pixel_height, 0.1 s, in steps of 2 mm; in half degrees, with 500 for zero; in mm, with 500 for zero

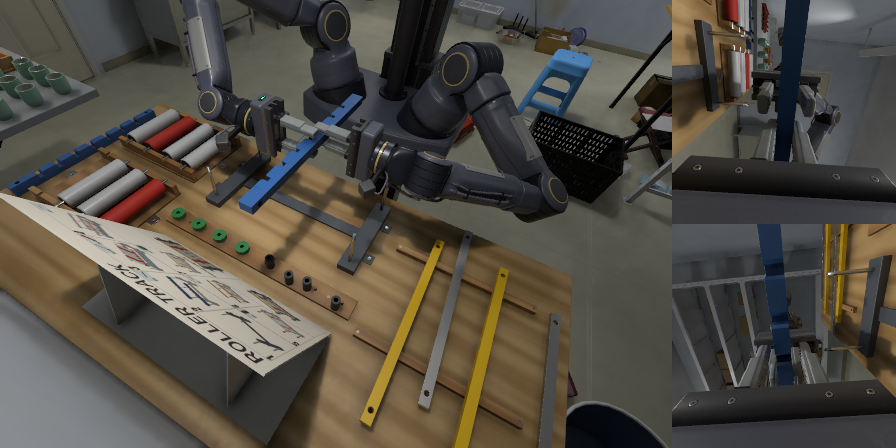R -24 369 501, 88 0 -47, 0 100 1, 37. L -5 368 529, -88 0 48, 0 -100 0, 18. Camera 1372, 5 77 63, 100 -7 0

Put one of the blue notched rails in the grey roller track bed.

R310141502500500500463 L320133502500500500482
